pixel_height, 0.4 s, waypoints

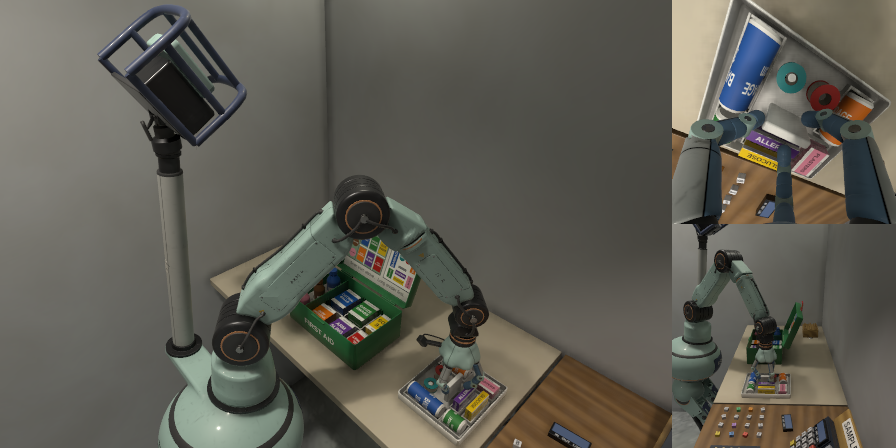R 283 904 734, -1 100 0, 74 0 67, 47, tips 0 -33 146, 27 15 146, -27 16 145. Base. Camera 962, -1 51 86, 100 1 0

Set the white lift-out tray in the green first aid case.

R453380059500500500495t500498501i496497501m503497501 B500500500
